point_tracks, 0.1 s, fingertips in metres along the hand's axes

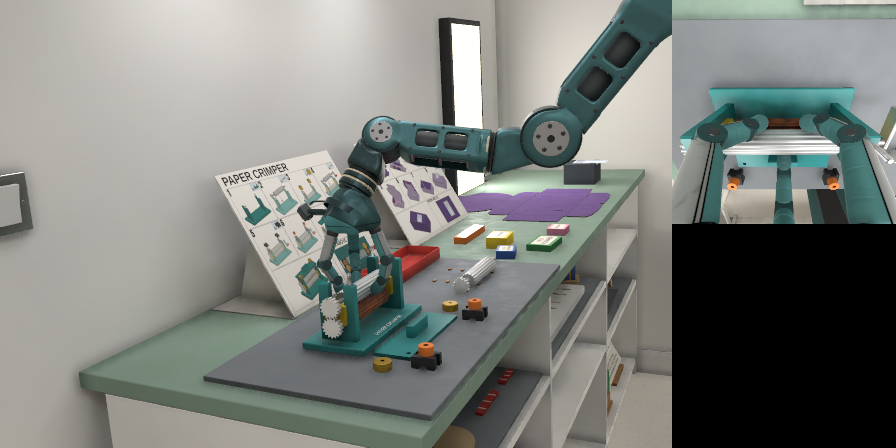R 35 99 1188, 8 98 19, 86 -16 49, 45, tips 0 -30 153, 26 15 153, -28 16 153. Base. Camera 1277, -7 -98 -19
0: (351.1, 211.7, 1.165)
1: (339.5, 286.4, 1.172)
2: (372.5, 278.5, 1.204)
3 thumb: (0.000, -0.030, 0.153)
4 index: (0.026, 0.015, 0.153)
5 middle: (-0.028, 0.016, 0.153)
base: (0.000, 0.000, 0.000)

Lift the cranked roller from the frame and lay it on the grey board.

0: (351.0, 213.6, 1.167)
1: (341.3, 287.7, 1.175)
2: (370.3, 280.8, 1.204)
3 thumb: (0.000, -0.025, 0.153)
4 index: (0.021, 0.012, 0.153)
5 middle: (-0.026, 0.015, 0.153)
